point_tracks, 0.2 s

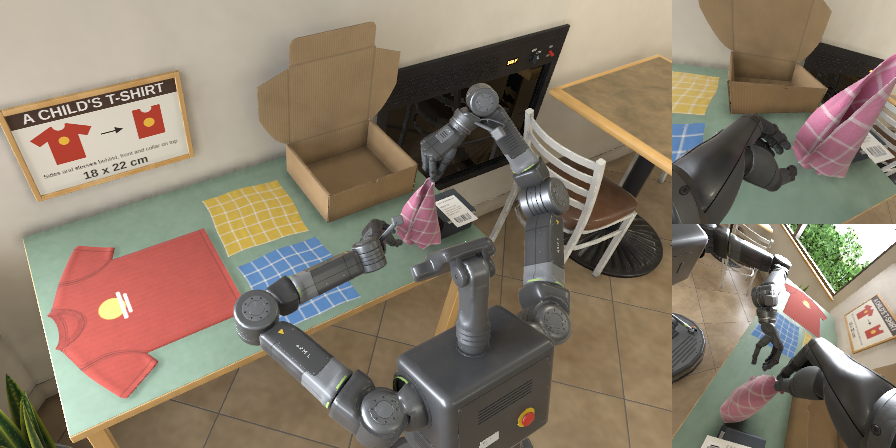R 254 -121 1385, -3 70 71, -91 28 -32, 0, tips 15 42 126, 16 54 126, 6 45 63, -10 43 56, -22 41 51. L 160 36 1479, 64 20 74, 49 63 -60, 25, tips 15 -27 125, 21 -66 126, 4 -67 126, -12 -67 122, -28 -70 109. Base. Camera 1157, 4 -70 -71
0: (442.1, 137.6, 1.299)
1: (437.3, 174.8, 1.388)
2: (430.6, 176.7, 1.381)
3: (0.015, 0.042, 0.126)
4: (0.016, 0.054, 0.126)
5: (0.006, 0.045, 0.063)
6: (-0.010, 0.043, 0.056)
7: (-0.022, 0.041, 0.051)
10: (367.6, 227.4, 1.389)
11: (398.1, 241.5, 1.465)
12: (388.9, 230.8, 1.492)
13: (0.015, -0.027, 0.125)
14: (0.021, -0.066, 0.126)
15: (0.004, -0.067, 0.126)
16: (-0.012, -0.067, 0.122)
17: (-0.028, -0.070, 0.109)
base: (0.000, 0.000, 0.000)

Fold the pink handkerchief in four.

0: (442.1, 137.6, 1.300)
1: (437.2, 174.8, 1.388)
2: (430.6, 176.7, 1.382)
3: (0.018, 0.067, 0.116)
4: (0.021, 0.028, 0.115)
7: (-0.021, 0.041, 0.051)
10: (370.5, 228.0, 1.396)
11: (400.6, 241.7, 1.472)
12: (391.4, 231.2, 1.499)
13: (0.015, -0.026, 0.125)
17: (-0.027, -0.069, 0.109)
